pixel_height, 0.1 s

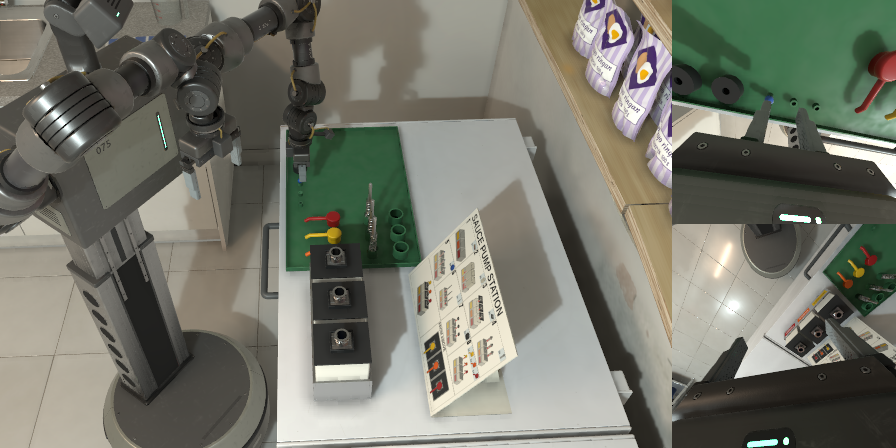R -236 891 945, 0 100 0, 58 0 82, 110. L -99 1355 1447, 0 100 0, 5 0 -100, 36. Base. Camera 1434, 0 74 67, 100 0 0

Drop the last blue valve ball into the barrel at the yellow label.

R215175542 L299169071500500500500 B500500500
